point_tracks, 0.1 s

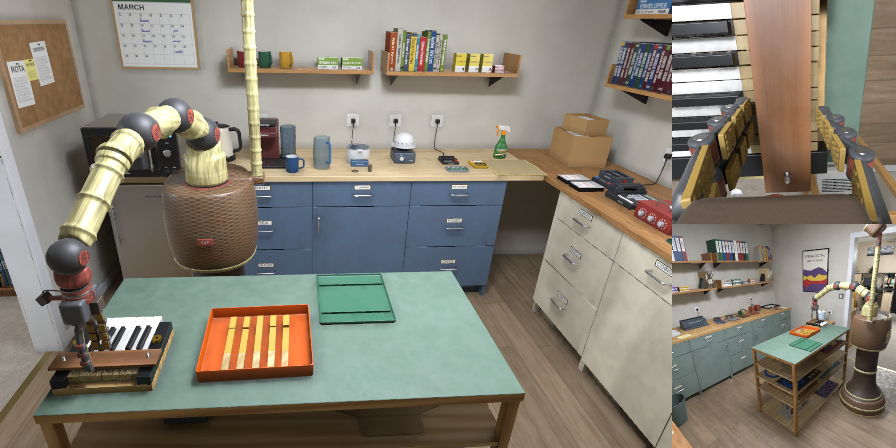R -604 323 1090, -2 90 43, 8 43 -90, 65. Base. Camera 853, 2 -91 -42
0: (82.6, 313.1, 1.039)
1: (100.2, 340.8, 1.128)
2: (85.9, 364.5, 1.052)
base: (0.000, 0.000, 0.000)

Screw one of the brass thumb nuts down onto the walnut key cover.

0: (79.6, 306.0, 1.036)
1: (97.5, 334.4, 1.125)
2: (82.9, 357.6, 1.049)
